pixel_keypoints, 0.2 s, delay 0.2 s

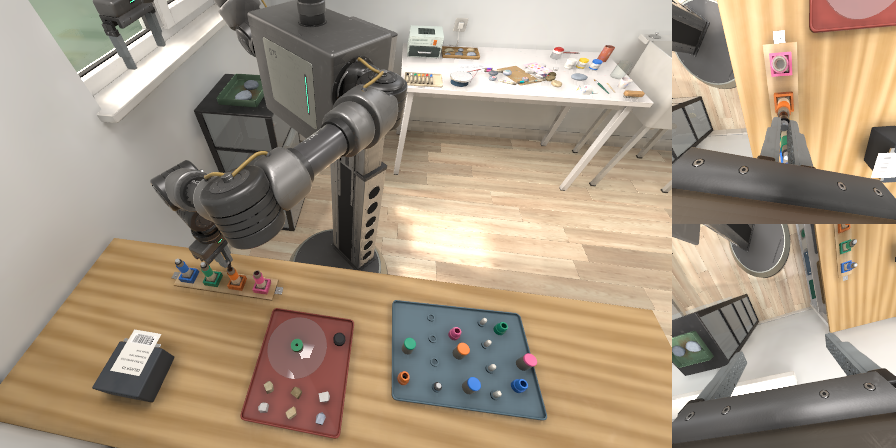R -463 -420 730, -4 58 82, -23 79 -57, 110. L -304 101 827, 2 63 78, -45 70 -55, 11. Base. Camera 1646, -2 -63 -78

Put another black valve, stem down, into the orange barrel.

R283154498 L375517510387559511392551506 B500500500
